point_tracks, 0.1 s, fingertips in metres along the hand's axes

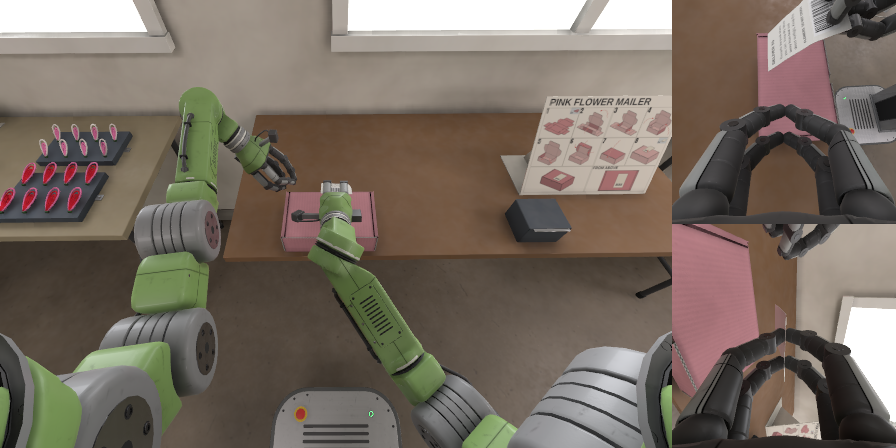R -1 -75 708, 0 -49 87, -1 -87 -49, 0, tips 18 -3 146, 18 7 146, -18 5 146, -18 -6 145. L -130 -113 774, 60 50 63, -8 82 -57, 0, tips 18 7 146, 18 -5 146, -18 -6 146, -18 6 146. Base. Head 0 55. Camera 1507, 0 -57 -82
0: (334.8, 215.2, 0.604)
1: (334.7, 195.8, 0.713)
2: (334.6, 188.2, 0.703)
3 thumb: (0.018, -0.003, 0.146)
4 index: (0.018, 0.007, 0.146)
5 middle: (-0.018, 0.005, 0.146)
6 ring: (-0.018, -0.006, 0.145)
10: (250.8, 150.8, 0.699)
11: (285.4, 183.1, 0.768)
12: (286.7, 177.5, 0.780)
13 thumb: (0.018, 0.007, 0.146)
14 index: (0.018, -0.005, 0.146)
15 middle: (-0.018, -0.006, 0.146)
16 ring: (-0.018, 0.006, 0.146)
base: (0.000, 0.000, 0.000)
head: (-0.002, 0.960)

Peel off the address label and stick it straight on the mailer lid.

0: (335.0, 216.0, 0.607)
1: (334.9, 196.8, 0.716)
2: (334.8, 189.2, 0.706)
3 thumb: (0.018, 0.010, 0.139)
4 index: (0.018, -0.011, 0.136)
5 middle: (-0.018, -0.014, 0.136)
6 ring: (-0.018, 0.010, 0.138)
10: (250.8, 150.8, 0.698)
11: (285.4, 183.1, 0.768)
12: (286.7, 177.6, 0.780)
13 thumb: (0.018, 0.005, 0.144)
14 index: (0.018, -0.001, 0.144)
15 middle: (-0.018, -0.002, 0.144)
16 ring: (-0.018, 0.001, 0.145)
